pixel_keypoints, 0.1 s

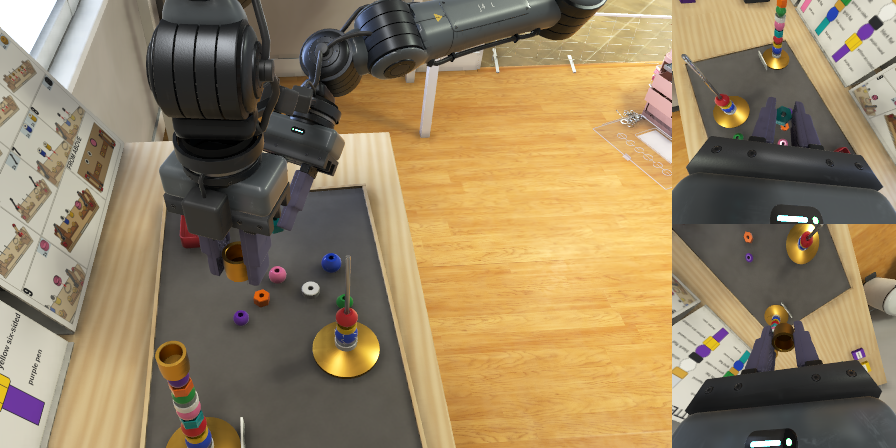R -92 36 602, 0 70 71, 95 22 -22, 29. L -77 -11 803, -35 94 -6, -90 -31 31, 24. Base. Camera 738, 0 -70 -71

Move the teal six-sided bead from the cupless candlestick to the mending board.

R387409499394551494412558504 L452369553410487550432499555 B500500500
